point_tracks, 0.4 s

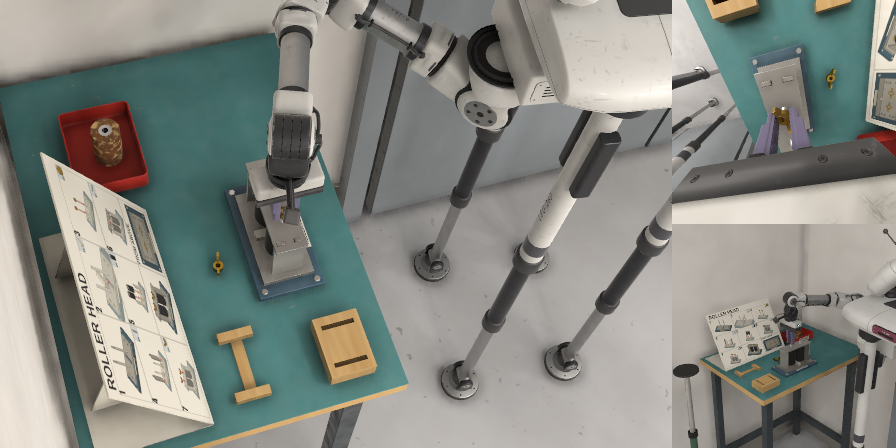R -87 -22 1775, -9 48 87, -94 24 -23, 16. Camera 1701, 9 -48 -87
0: (286.3, 172.2, 1.670)
1: (292.9, 207.0, 1.780)
2: (272.0, 212.1, 1.771)

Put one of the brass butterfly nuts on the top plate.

0: (286.0, 177.1, 1.683)
1: (288.0, 212.5, 1.790)
2: (276.4, 215.3, 1.785)
